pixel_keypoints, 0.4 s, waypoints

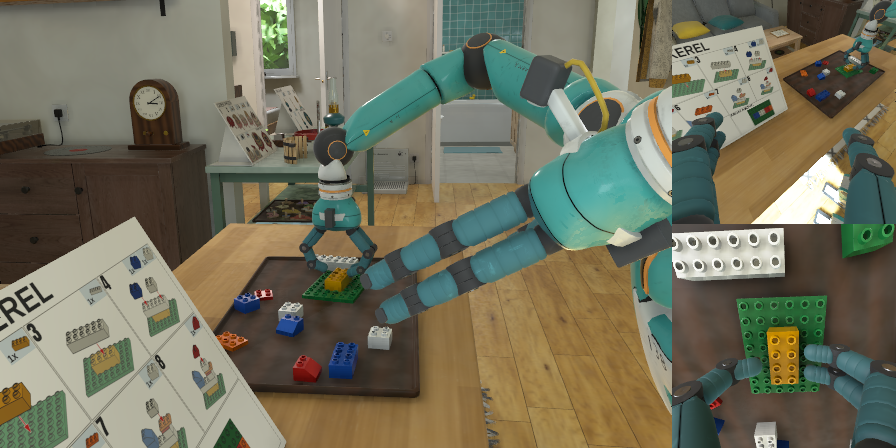R 5 92 1121, 4 96 27, 95 5 -30, 40, tips 0 -30 129, 12 27 130, -12 27 130. L 89 27 420, -54 41 74, 74 -18 64, 126, tips 0 75 145, 12 -74 147, -12 -74 147. Base. Camera 423, -3 -96 -27

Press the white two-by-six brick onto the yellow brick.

R498456511482549505517548517t500500501i500501500m500501500 L776439500
